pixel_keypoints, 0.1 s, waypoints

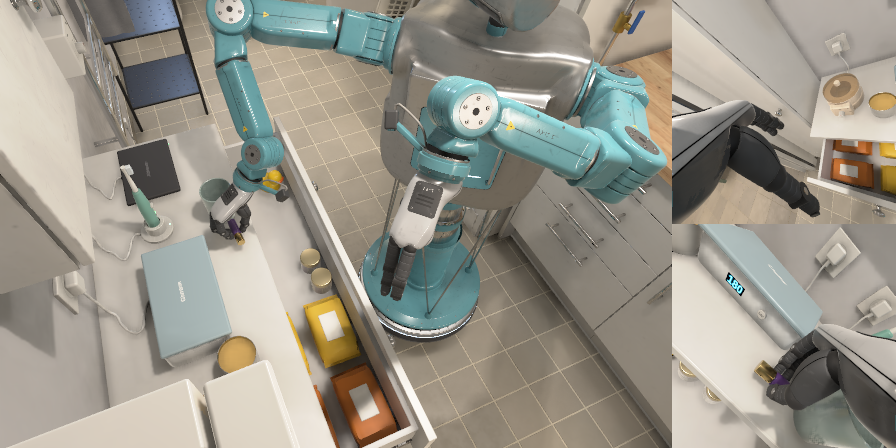R -236 17 1082, 0 57 82, -87 40 -28, 15, tips 15 30 124, 20 60 125, 4 60 125. L 96 45 660, 0 57 82, 39 -76 53, 96, tips 15 12 123, 21 -106 124, 4 -106 125. Camera 1101, 0 -57 -82

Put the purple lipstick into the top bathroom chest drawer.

R400442485413489484405495488t501515496i500490497m500495498 L578470500
